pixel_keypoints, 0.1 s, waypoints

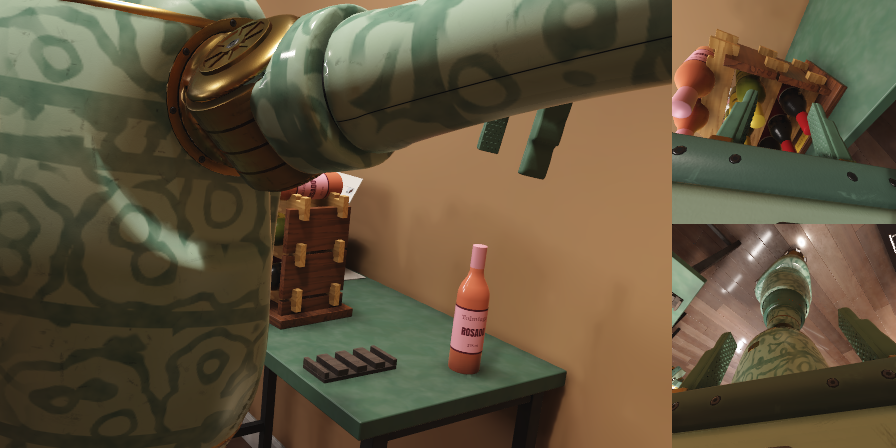R 155 -66 607, -24 94 25, 8 27 -96, 110. L -200 41 1278, 75 21 63, -20 98 -9, 55. Base. Camera 495, 9 -98 -20

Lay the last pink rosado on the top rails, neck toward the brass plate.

R715184500 L335511500388560500397502500 B506494500
